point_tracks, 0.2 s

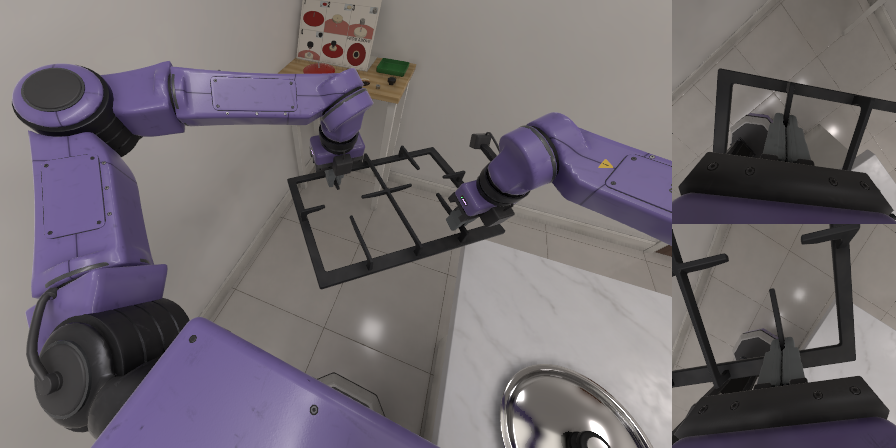R 240 -6 517, -7 40 91, 95 -25 18, 6. L -6 -103 587, -7 40 91, 95 -25 18, 6. Base. Head 25 54. Camera 1546, 0 -59 -81
0: (493.7, 188.6, 0.408)
1: (450.2, 221.7, 0.515)
2: (461.6, 218.5, 0.520)
10: (336.7, 140.9, 0.477)
11: (338.0, 176.3, 0.589)
12: (327.0, 178.8, 0.584)
base: (0.000, 0.000, 0.000)
head: (0.435, 0.941)

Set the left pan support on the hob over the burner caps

0: (495.2, 188.0, 0.402)
1: (452.3, 221.0, 0.510)
2: (461.1, 218.4, 0.513)
10: (336.2, 139.6, 0.472)
11: (336.4, 175.9, 0.583)
12: (327.8, 177.8, 0.579)
base: (-0.006, 0.000, 0.001)
